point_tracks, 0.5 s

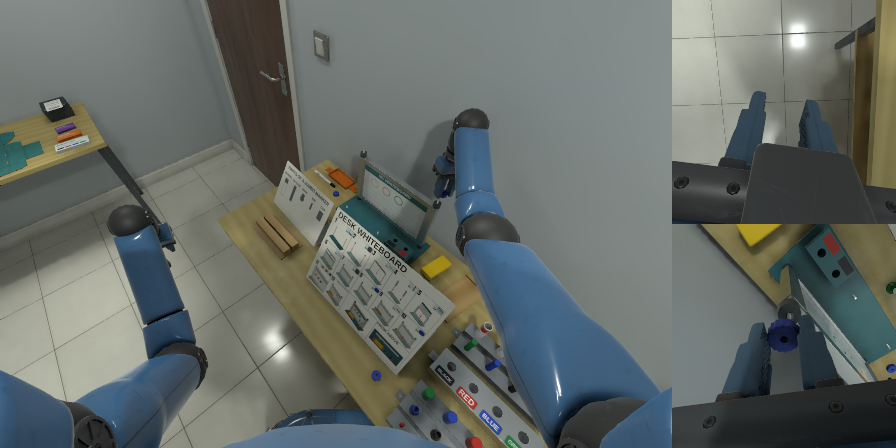R 322 -96 857, 0 63 78, -98 14 -11, 27. L -489 71 809, -24 33 91, 88 -33 35, 32. Base. Head 0 52. Camera 918, 0 -62 -78
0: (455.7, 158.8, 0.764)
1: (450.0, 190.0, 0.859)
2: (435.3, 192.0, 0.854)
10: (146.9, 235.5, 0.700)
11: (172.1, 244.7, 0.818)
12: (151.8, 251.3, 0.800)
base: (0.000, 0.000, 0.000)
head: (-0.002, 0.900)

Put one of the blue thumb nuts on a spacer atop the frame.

0: (451.8, 165.8, 0.778)
1: (444.8, 195.7, 0.874)
2: (433.3, 197.3, 0.870)
10: (147.0, 235.5, 0.700)
11: (172.1, 244.7, 0.818)
12: (151.8, 251.3, 0.800)
head: (0.000, 0.902)
